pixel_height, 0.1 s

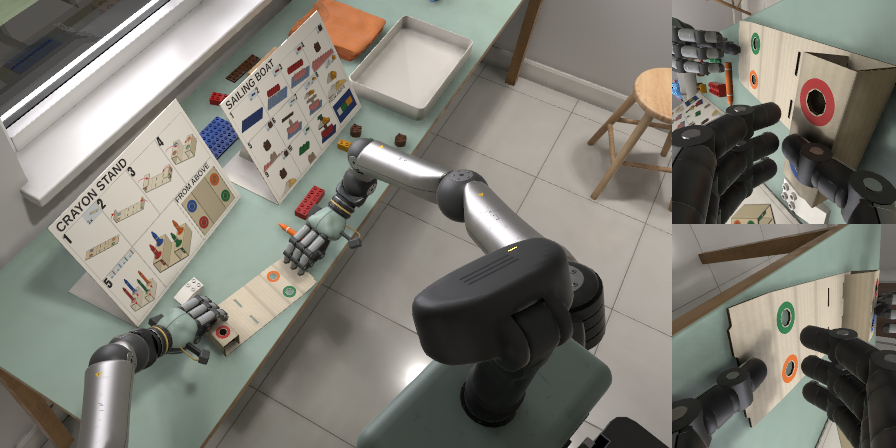R -37 1298 874, -56 58 -59, -42 -82 -40, 24, tips 0 -22 145, 23 20 147, 0 20 147, -23 20 147. L -217 1269 716, 53 55 65, -36 84 -42, 1, tips 0 8 144, 23 -11 147, 0 -11 147, -23 -11 147. Base. Camera 1336, 3 79 61, 100 -3 0

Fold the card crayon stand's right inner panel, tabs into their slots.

R299264033500500500501t500500500i500500500m500500500r500500500 L212319058500500499517t500517505i500500500m500500500r500500500 B500500500
